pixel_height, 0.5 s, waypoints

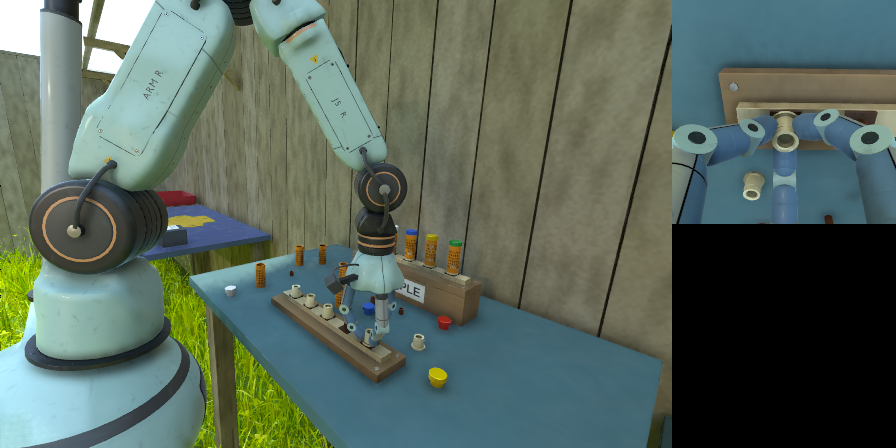R 68 298 470, 0 100 -1, -19 1 98, 12, tips 0 -14 145, 13 8 145, -10 7 145. Base. Camera 346, 1 22 97, 100 -2 0

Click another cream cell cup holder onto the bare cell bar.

R371327057500500500514t500491500i507504501m491505501 B500500500
